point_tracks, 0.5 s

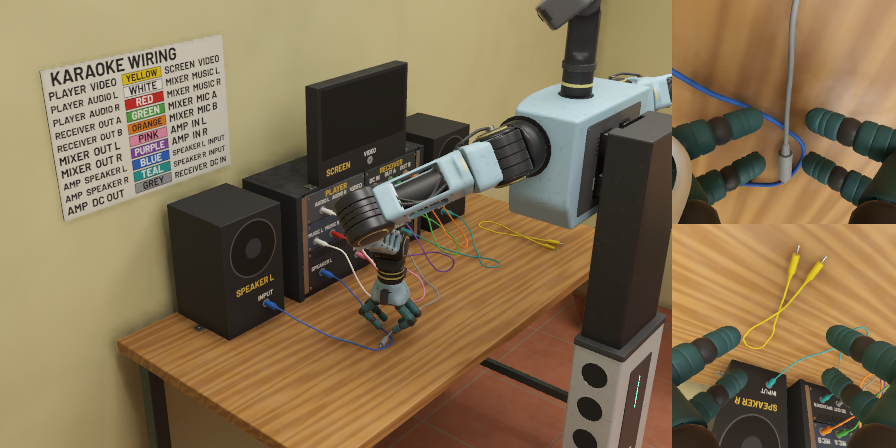R 629 -125 2242, -29 84 45, -21 40 -89, 57, tips 19 -37 119, 19 36 119, -19 37 119, -19 -37 119. L 125 245 1877, 1 91 42, 91 16 -38, 25, tips 19 21 109, 19 -21 109, -19 -21 109, -19 21 109. Base. Camera 1015, -1 -91 -41
0: (580.6, 139.2, 2.187)
1: (561.6, 172.9, 2.276)
2: (562.6, 182.7, 2.208)
3: (0.019, -0.037, 0.119)
4: (0.019, 0.036, 0.119)
5: (-0.019, 0.037, 0.119)
6: (-0.019, -0.037, 0.119)
10: (389.7, 283.1, 1.826)
11: (398.0, 330.6, 1.868)
12: (379.7, 326.5, 1.885)
13: (0.019, 0.021, 0.109)
14: (0.019, -0.021, 0.109)
15: (-0.019, -0.021, 0.109)
16: (-0.019, 0.021, 0.109)
base: (0.000, 0.000, 0.000)

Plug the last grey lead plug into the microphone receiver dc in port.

0: (580.6, 139.2, 2.187)
1: (561.5, 172.9, 2.276)
2: (562.6, 182.8, 2.207)
6: (-0.019, -0.036, 0.119)
10: (389.6, 289.3, 1.827)
11: (395.8, 335.9, 1.872)
12: (382.4, 332.8, 1.885)
13: (0.019, 0.015, 0.108)
14: (0.019, -0.014, 0.107)
15: (-0.019, -0.014, 0.107)
16: (-0.019, 0.014, 0.107)
